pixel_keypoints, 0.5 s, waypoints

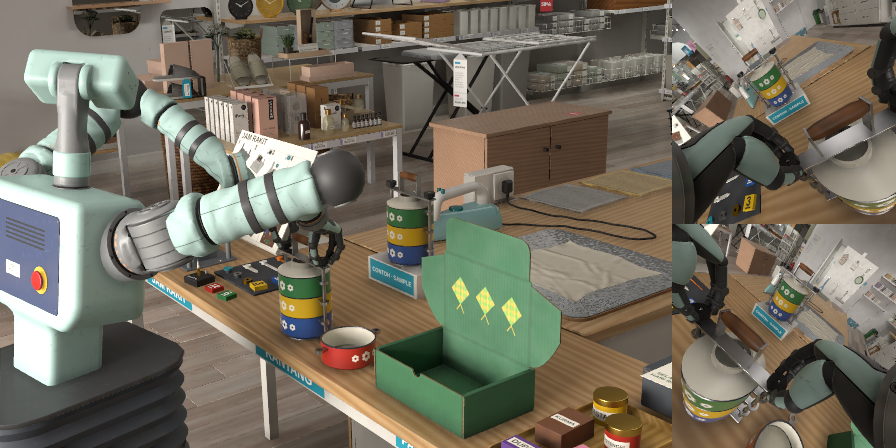R -27 73 1926, -11 89 43, 74 -22 64, 19, tips 12 24 104, 18 57 105, 3 55 105. L -109 41 2040, 18 97 15, -69 23 -69, 18, tips 14 -23 104, 18 -52 105, 3 -54 105. Base. Camera 812, -4 -96 -29

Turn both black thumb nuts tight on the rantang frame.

R485475497481552506492551494t501507499i500496499m500497499 L445444504443526506454526494t499490498i500508498m501504499 B500500500
